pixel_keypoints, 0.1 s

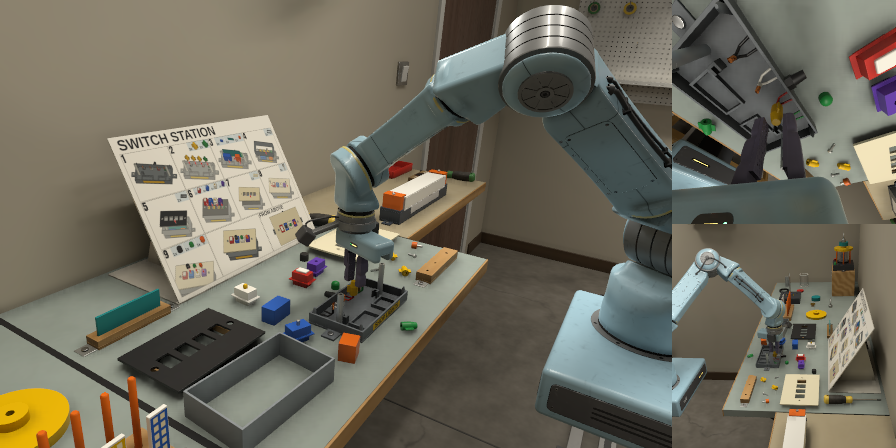R 27 89 879, -5 94 34, -62 -30 73, 18. Camera 437, 5 -94 -34

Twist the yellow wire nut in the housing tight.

R517478496524579504503571489
